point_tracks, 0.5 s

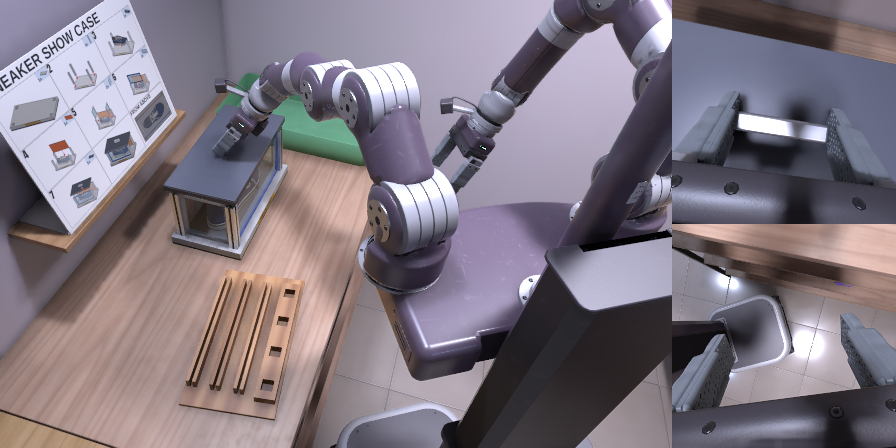R 230 -106 1125, -48 70 53, -15 -66 73, 94. L -261 -201 1253, -62 44 65, 25 -68 69, 75. Base. Camera 993, 7 -70 -71
0: (477.8, 128.6, 1.060)
1: (451.0, 189.6, 1.083)
2: (435.2, 157.9, 1.166)
10: (251.6, 109.4, 1.175)
11: (233.1, 127.3, 1.286)
12: (217.6, 150.1, 1.221)
base: (0.000, 0.000, 0.000)

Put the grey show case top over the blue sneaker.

0: (478.0, 128.8, 1.060)
1: (451.1, 189.9, 1.082)
2: (435.3, 158.1, 1.166)
10: (252.5, 110.5, 1.179)
11: (233.0, 129.1, 1.286)
12: (219.0, 149.3, 1.228)
